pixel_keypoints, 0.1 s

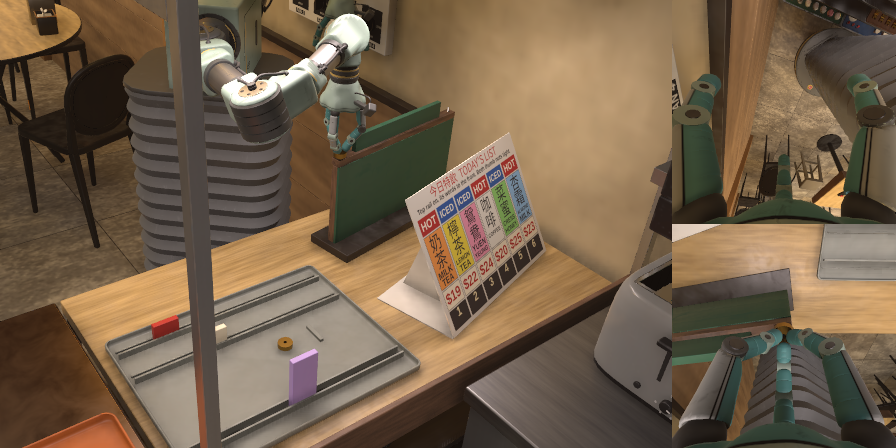R 9 -170 1566, -5 84 54, -99 2 -13, 7, tips 0 -11 147, 10 7 147, -10 6 147. L 10 -487 2024, -5 84 54, -10 53 -84, 142, tips 0 82 147, 71 -41 147, -71 -41 147. Base. Camera 974, 5 -84 -54

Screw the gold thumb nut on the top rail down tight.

R506303500507378504499384495t500500500i500500500m500500500 L505174500500253500505224500 B500500500
